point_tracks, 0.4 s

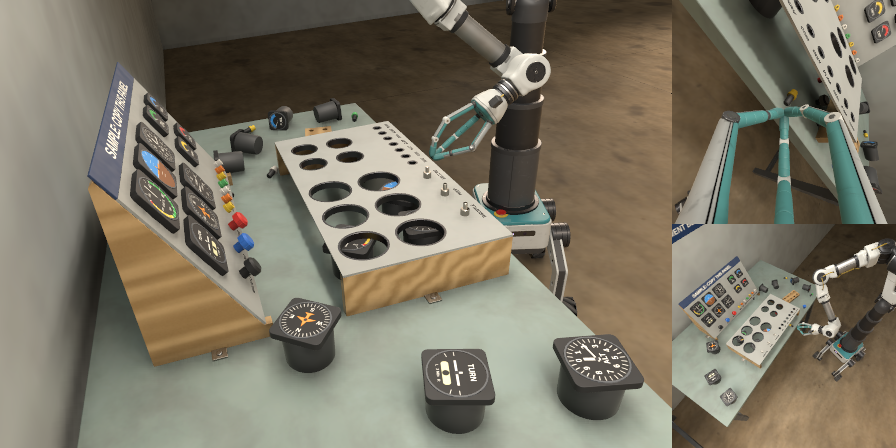R 242 -169 1291, -74 66 14, -52 -69 50, 0, tips 0 -6 199, 5 3 200, -5 3 200. Base. Camera 1392, -8 -85 -53
0: (472.3, 119.8, 1.275)
1: (436.8, 156.2, 1.286)
2: (431.8, 151.1, 1.296)
3: (0.000, -0.006, 0.199)
4: (0.005, 0.003, 0.200)
5: (-0.005, 0.003, 0.200)
base: (0.000, 0.000, 0.000)

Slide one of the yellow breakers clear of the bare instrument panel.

0: (459.2, 129.2, 1.277)
1: (423.9, 165.6, 1.289)
2: (418.8, 160.2, 1.298)
3: (0.000, -0.001, 0.198)
4: (-0.001, -0.001, 0.197)
5: (0.002, -0.001, 0.197)
